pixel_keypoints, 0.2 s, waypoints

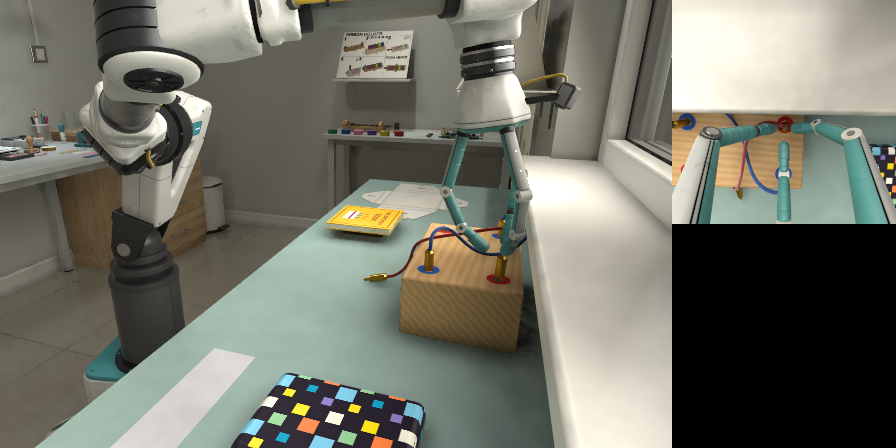R 205 24 569, 15 95 27, -74 29 -60, 22, tips 0 -18 199, 15 9 199, -14 8 199. Base. Camera 340, 0 -95 -32

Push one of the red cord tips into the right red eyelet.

R658386497670521493657534501t500505499i494496498m507496498 B500500500
